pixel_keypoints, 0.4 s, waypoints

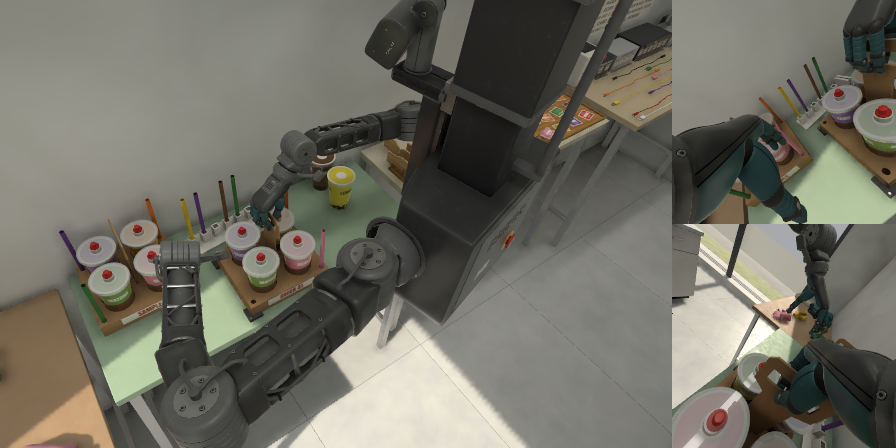R -176 1 1256, -9 70 71, -71 45 -54, 0, tips 16 40 124, 20 53 126, 4 51 125, -13 49 122. L -349 123 1115, -6 67 74, 48 67 -57, 89, tips 14 5 124, 24 -98 126, 6 -99 125, -10 -40 66. Base. Camera 1151, 6 -67 -74

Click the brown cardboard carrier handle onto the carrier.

R433459515436505514430510515t501531484i499477489m501493495r500498499 L343528500t500500500m500500500r500499499 B500500500
